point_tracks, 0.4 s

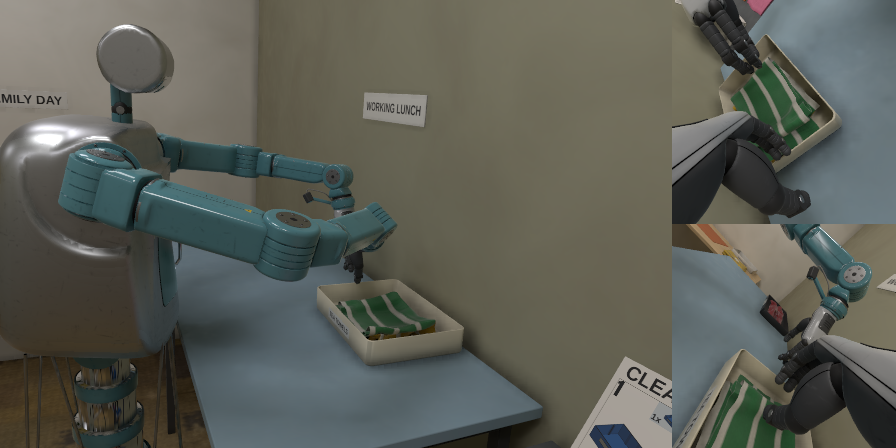R 46 115 1233, 0 86 52, -17 -51 84, 29, tips 15 26 124, 21 70 125, 4 70 125. L 18 93 1421, -12 82 55, -47 -54 70, 51, tips 15 -14 125, 21 -78 125, 5 -83 125. Base. Camera 551, 5 -97 -24
0: (355.6, 228.6, 1.171)
1: (356.6, 278.0, 1.212)
2: (352.4, 265.8, 1.254)
3: (0.015, 0.026, 0.124)
4: (0.021, 0.070, 0.125)
5: (0.004, 0.070, 0.125)
10: (347.5, 220.7, 1.354)
11: (335.5, 249.6, 1.446)
12: (348.1, 264.9, 1.396)
13: (0.015, -0.014, 0.125)
14: (0.021, -0.078, 0.125)
15: (0.005, -0.083, 0.125)
base: (0.000, 0.000, 0.000)

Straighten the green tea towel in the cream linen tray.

0: (353.6, 229.0, 1.202)
1: (355.4, 278.4, 1.237)
2: (351.0, 266.7, 1.282)
3: (0.015, 0.023, 0.124)
10: (356.7, 220.7, 1.348)
11: (348.9, 252.9, 1.432)
12: (359.4, 263.7, 1.393)
13: (0.015, -0.023, 0.125)
14: (0.021, -0.070, 0.125)
15: (0.004, -0.071, 0.125)
